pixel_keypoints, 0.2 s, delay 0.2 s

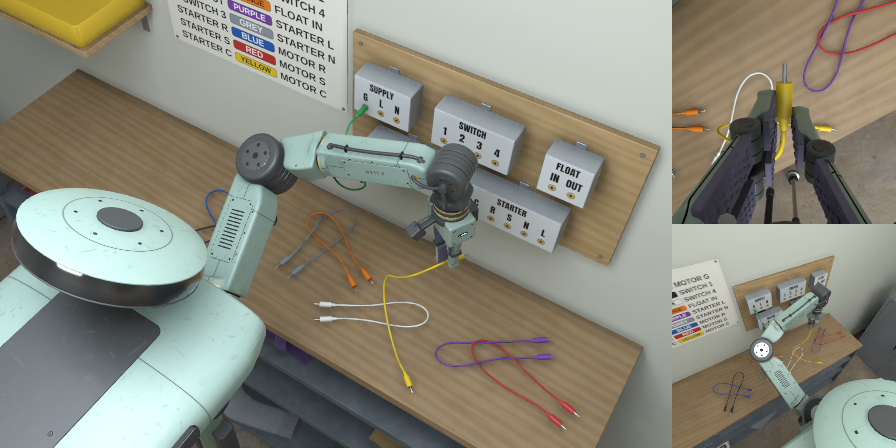R 217 61 1436, 11 60 79, 40 70 -59, 11. Base. Camera 1410, -1 -64 -77

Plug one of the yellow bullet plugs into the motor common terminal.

R582432495582489493591495499 B500500500
